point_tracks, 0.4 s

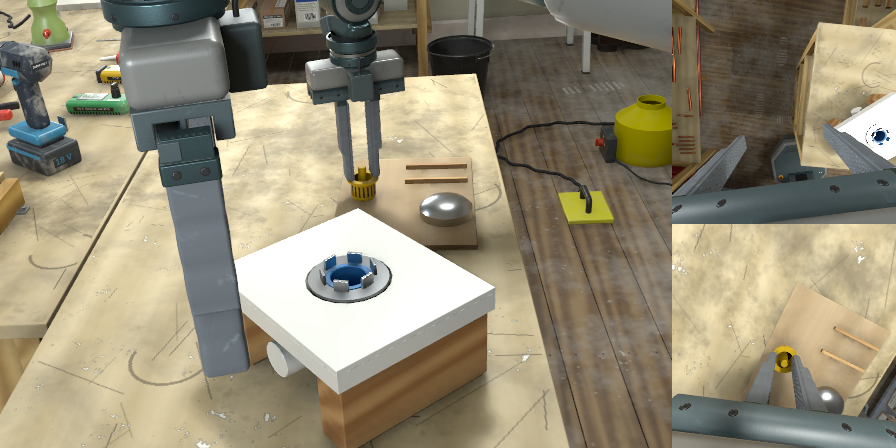R 37 -81 1263, 8 86 50, 97 -17 14, 26. L -72 35 520, 8 87 49, -18 -47 86, 128. Base. Camera 613, -8 -87 -50
0: (354.9, 90.2, 1.203)
1: (345.2, 170.0, 1.259)
2: (375.8, 164.8, 1.266)
10: (182.0, 93.8, 0.461)
11: (208.4, 222.8, 0.584)
12: (223.9, 355.7, 0.457)
base: (0.000, 0.000, 0.000)

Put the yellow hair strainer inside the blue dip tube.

0: (354.9, 90.1, 1.202)
1: (351.4, 169.0, 1.260)
2: (370.0, 165.8, 1.264)
